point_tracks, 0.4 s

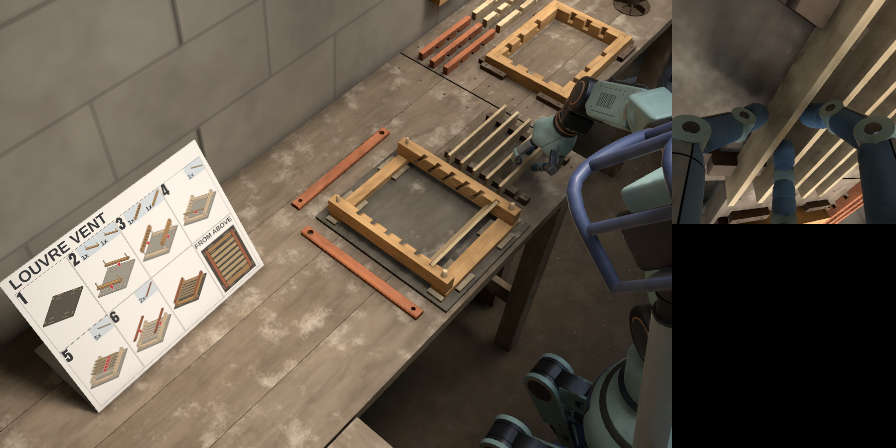R 425 -144 1679, -28 37 89, -68 -73 9, 28, tips 0 -22 147, 19 11 147, -19 11 147. Base. Camera 1260, 0 -62 -78
0: (556.3, 131.7, 1.573)
1: (535.0, 165.6, 1.677)
2: (519.5, 149.9, 1.681)
3: (0.000, -0.022, 0.147)
4: (0.019, 0.011, 0.147)
5: (-0.019, 0.011, 0.147)
base: (0.000, 0.000, 0.000)

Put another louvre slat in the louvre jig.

0: (556.0, 132.4, 1.574)
1: (533.2, 164.6, 1.679)
2: (520.9, 152.1, 1.682)
3: (0.000, -0.017, 0.147)
4: (0.015, 0.008, 0.147)
5: (-0.014, 0.008, 0.147)
